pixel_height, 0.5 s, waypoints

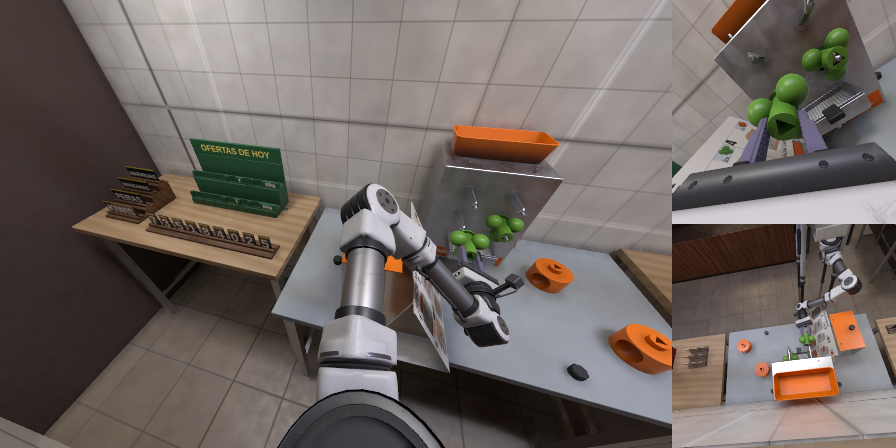R 383 489 435, 27 1 96, 87 42 -25, 39. Base. Camera 717, 0 65 76, 100 0 0

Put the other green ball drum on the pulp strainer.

R465241228501500501489
